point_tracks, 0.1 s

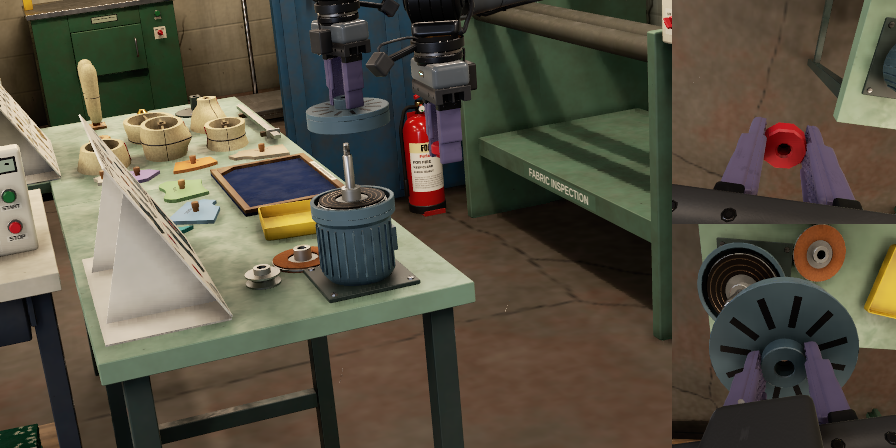R 16 -199 1768, 10 95 31, -53 -21 82, 37. L 146 -99 1502, 10 94 31, -26 -28 93, 32. Base. Camera 644, -11 -94 -31
0: (337.7, 21.1, 1.731)
1: (355.1, 99.4, 1.745)
2: (335.8, 95.1, 1.791)
10: (437.7, 60.5, 1.464)
11: (437.5, 144.8, 1.526)
12: (451.0, 153.4, 1.478)
base: (0.000, 0.000, 0.000)

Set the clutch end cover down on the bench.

0: (343.0, 34.9, 1.777)
1: (353.7, 109.5, 1.806)
2: (346.9, 107.9, 1.823)
10: (437.8, 60.5, 1.464)
11: (441.7, 147.5, 1.511)
12: (446.9, 150.8, 1.492)
